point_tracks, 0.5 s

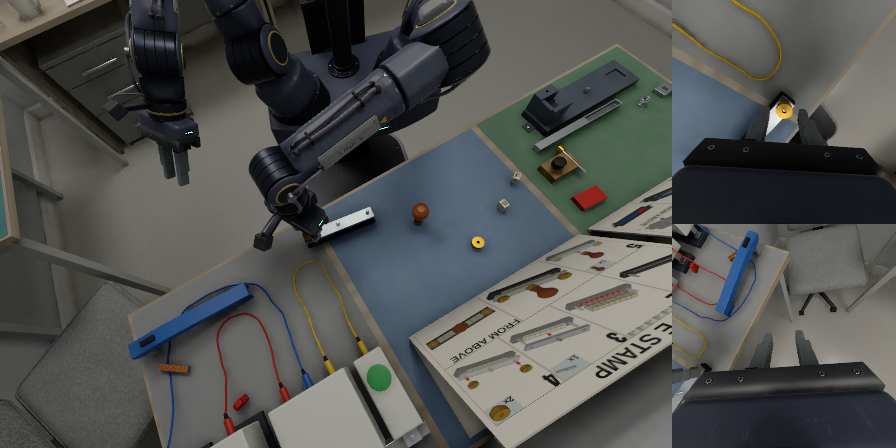R -327 -99 672, -14 82 55, -84 -39 37, 32. L -63 14 699, 12 39 92, -82 -48 31, 40. Camera 705, -12 -38 -92
0: (166.9, 115.8, 0.606)
1: (184.0, 178.9, 0.663)
2: (167.1, 170.5, 0.682)
10: (292.5, 205.0, 0.589)
11: (294.5, 222.7, 0.708)
12: (317.1, 236.5, 0.690)

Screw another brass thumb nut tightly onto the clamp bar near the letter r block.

0: (166.9, 115.7, 0.606)
1: (184.0, 178.8, 0.662)
2: (167.2, 170.4, 0.682)
10: (364.5, 204.9, 0.561)
11: (336.9, 230.5, 0.666)
12: (365.9, 235.9, 0.670)
